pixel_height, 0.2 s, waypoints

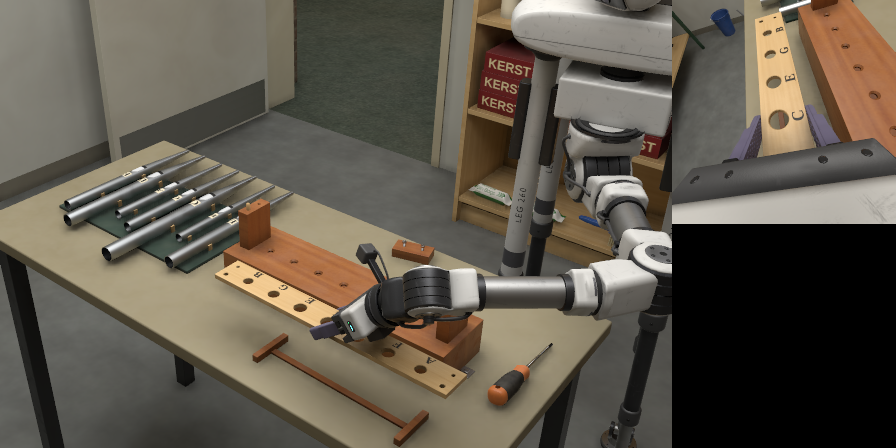R 5 821 1066, -60 63 49, 63 0 78, 58. Base. Camera 933, 1 51 86, 100 -1 0

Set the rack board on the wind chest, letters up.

R333254182501501501491 B501500500
